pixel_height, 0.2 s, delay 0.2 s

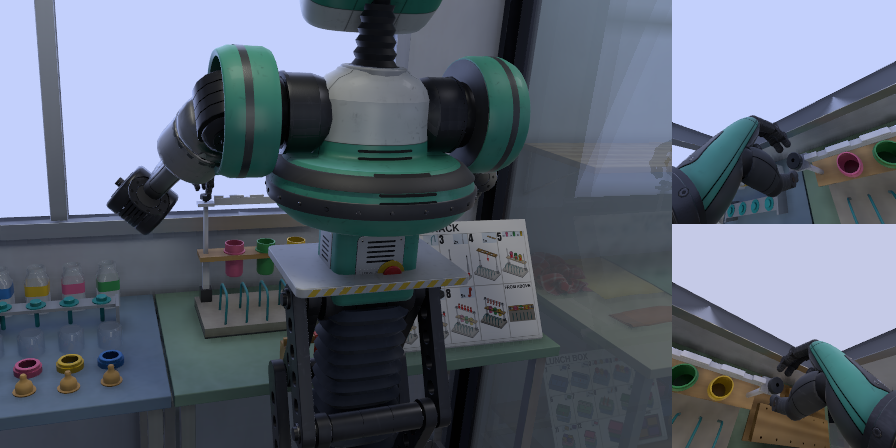R -4 411 1600, 1 100 -1, -13 1 99, 36, tips 15 21 125, 24 72 126, 6 73 125, -10 40 66, -22 39 59. L -288 411 1501, 1 100 0, 52 0 -85, 36, tips 15 -21 125, 24 -72 126, 6 -72 126, -10 -40 66, -22 -40 59. Base. Camera 724, 2 31 95, 100 -6 0

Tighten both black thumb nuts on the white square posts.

R323184311500488500500t500500500i500500500m500500500l500499499 L204187311500487500499t500500500i500500500m500500500r500500500l500500500 B500500500
